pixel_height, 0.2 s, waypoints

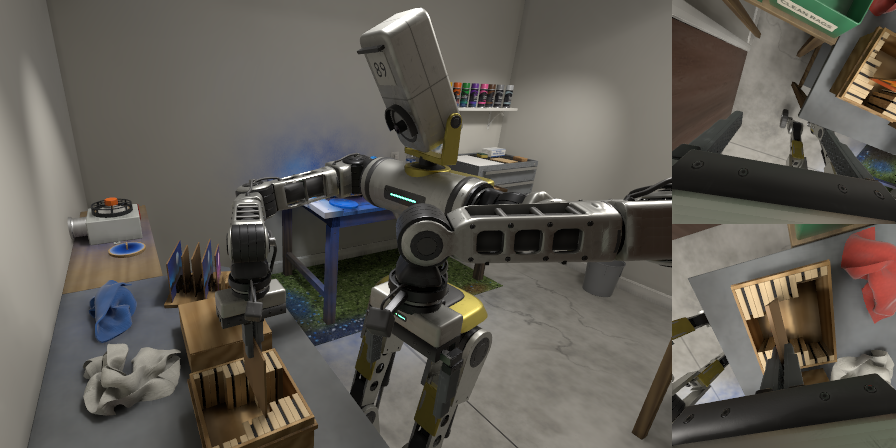R -132 458 564, 0 100 -1, -88 0 -48, 3. L 108 369 406, 0 100 0, -62 0 78, 110. Base. Camera 650, 1 35 94, 100 -4 0

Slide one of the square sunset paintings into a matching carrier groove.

R253350186500500500497 L404376281 B500500500
